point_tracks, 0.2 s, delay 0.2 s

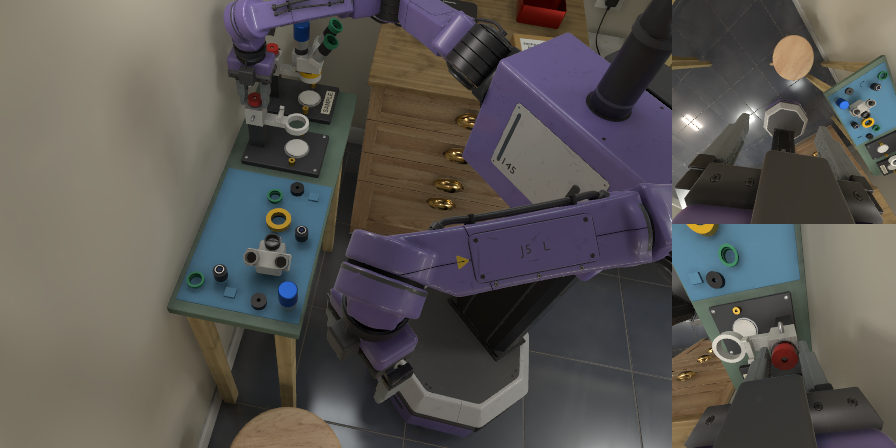R -189 -292 1201, -6 56 83, -98 -19 6, 41. L 31 159 627, -6 55 83, -53 -72 44, 94. Camera 1012, 6 -55 -83
0: (250.0, 55.3, 1.102)
1: (266.7, 100.2, 1.199)
2: (241.4, 95.7, 1.202)
10: (372.8, 313.2, 0.528)
11: (335.8, 315.9, 0.652)
12: (387.7, 394.1, 0.602)

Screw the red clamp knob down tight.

0: (250.0, 55.4, 1.101)
1: (263.2, 96.9, 1.204)
2: (244.5, 99.2, 1.196)
10: (372.8, 313.0, 0.527)
11: (335.8, 315.8, 0.652)
12: (387.7, 393.9, 0.602)
